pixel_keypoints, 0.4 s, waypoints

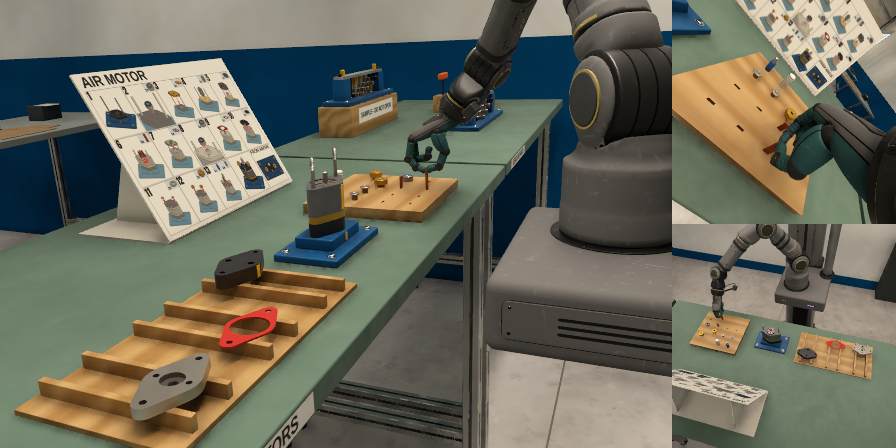R 165 -92 1174, 5 95 29, -91 -8 40, 0, tips 15 32 90, 16 44 92, 5 36 56. Base. Camera 306, -5 -96 -29

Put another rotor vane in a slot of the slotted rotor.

R565265426572372426558371432t501505498i501495497m500500498
